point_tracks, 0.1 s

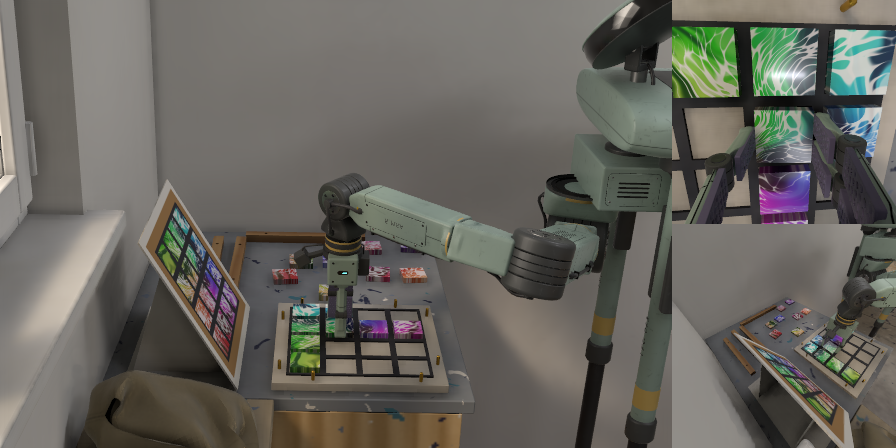R 8 173 1724, -3 89 45, -1 -45 89, 49. Base. Camera 847, 3 -93 -37
0: (341.5, 260.2, 1.670)
1: (339.5, 328.6, 1.693)
2: (338.9, 308.1, 1.755)
base: (0.000, 0.000, 0.000)

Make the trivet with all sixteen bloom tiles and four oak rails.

0: (341.5, 260.1, 1.670)
1: (339.5, 327.1, 1.697)
2: (339.0, 309.3, 1.750)
